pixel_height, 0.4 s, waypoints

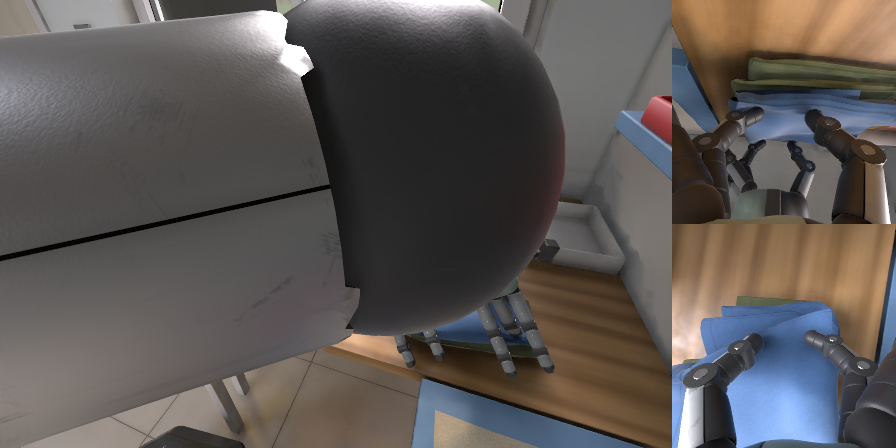R 262 419 329, 54 84 -3, -13 5 -99, 39, tips 0 -30 145, 23 103 129, 0 28 146, -23 103 129. L 127 426 353, 59 81 -3, 13 -6 99, 39, tips 0 30 145, 23 -102 129, 0 -27 147, -23 -101 131. Base. Camera 482, -3 58 82, 100 5 0

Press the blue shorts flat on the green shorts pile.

R507308064500500500499t500500500i500500500m500500500r500500501 L420302056500500500502t500500500i500500500m500499501r500497497 B500500500
